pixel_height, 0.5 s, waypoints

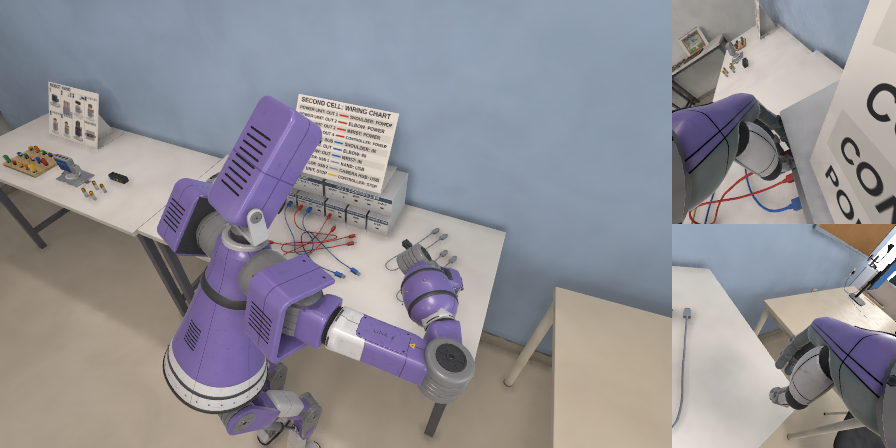R 278 921 665, 2 100 9, 100 -2 9, 25, tips 15 26 125, 24 67 125, 7 67 125, -10 40 66. L -291 988 1315, 3 99 12, 92 2 -40, 7, tips 15 -36 124, 27 -57 126, 5 -58 124, -10 -43 56. Base. Camera 1113, -2 69 72, 100 3 0

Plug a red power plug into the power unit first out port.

R441291192500500500501t500500500i500500500m500499500r500500500 L274178126500500500493t502469485i493518492m500514493r500500500 B500500500
